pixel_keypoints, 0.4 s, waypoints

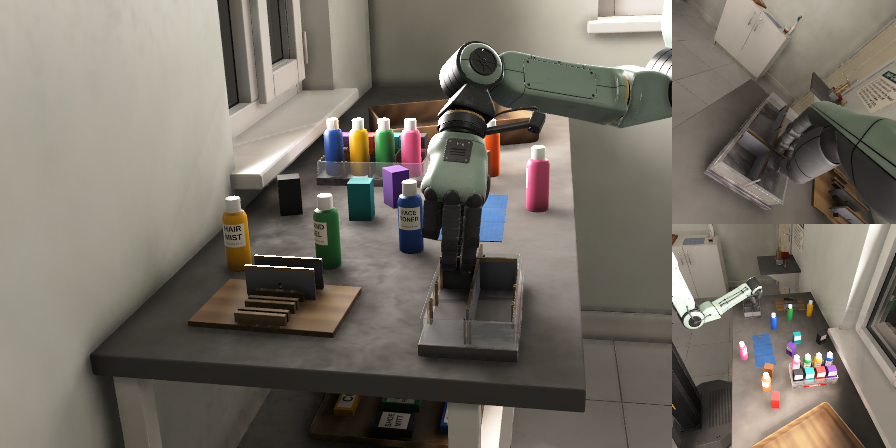R 162 46 1098, -6 95 29, -25 27 -93, 0, tips 19 45 148, 31 63 150, 8 64 150, -13 51 68. Base. Camera 482, -6 -94 -34

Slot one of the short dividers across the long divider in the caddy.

R630419500622546502620555498t500498500i500501500m500502500r500499500
